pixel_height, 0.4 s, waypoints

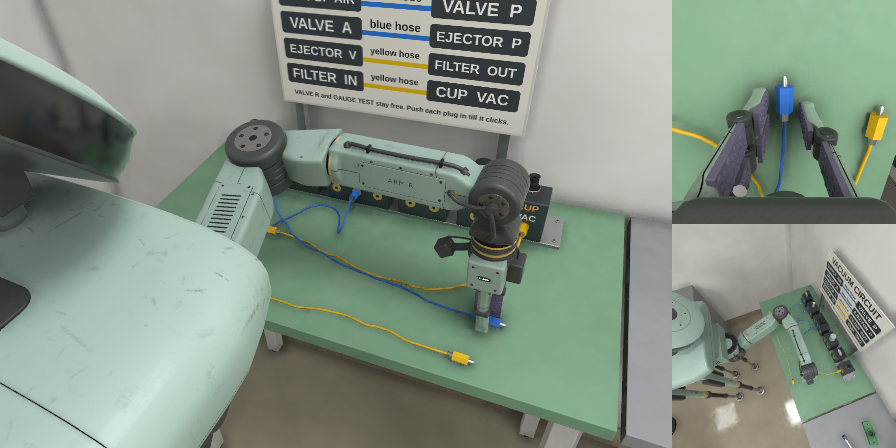R 202 679 559, 4 100 -2, -44 0 -90, 28. Base. Camera 699, -4 65 76, 100 6 0

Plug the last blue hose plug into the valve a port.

R484313019500500500472 B500500500
